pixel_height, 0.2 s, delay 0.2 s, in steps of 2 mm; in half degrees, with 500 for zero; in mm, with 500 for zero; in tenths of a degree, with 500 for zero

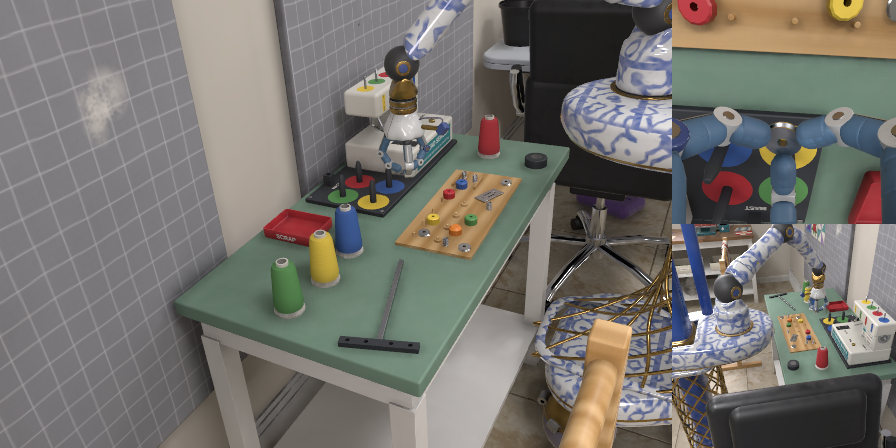R 98 632 1313, -1 100 0, -83 -1 -55, 20, tips 0 -18 132, 16 9 132, -16 8 132. Base. Camera 1470, -5 50 87, 100 10 0

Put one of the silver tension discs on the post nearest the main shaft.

R410134447501502499485t500502499i498499498m502499498 B500500500
